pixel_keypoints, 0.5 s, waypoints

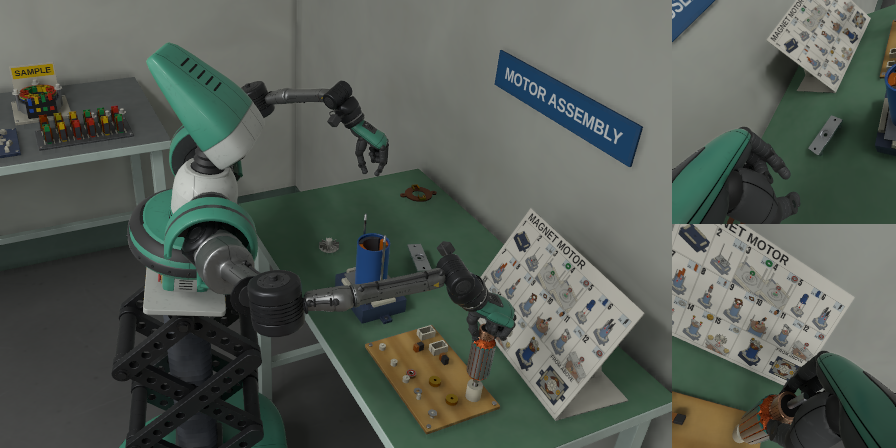R 305 225 1463, -6 77 63, 98 -8 19, 12, tips 16 27 124, 15 65 125, 7 44 66, -9 40 59, -21 40 53. L 94 -144 1927, -4 84 54, -97 -17 20, 8, tips 15 -31 124, 15 -63 126, 7 -44 74, -10 -40 66, -22 -39 59. Base. Camera 1161, 3 -84 -54

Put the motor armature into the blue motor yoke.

R660590494644653495653652494t505541480i508461479m500501497r499500499l500501498 L536358500530418500537419500t500500500i500501499m500500500r500500500l501501499 B500500500
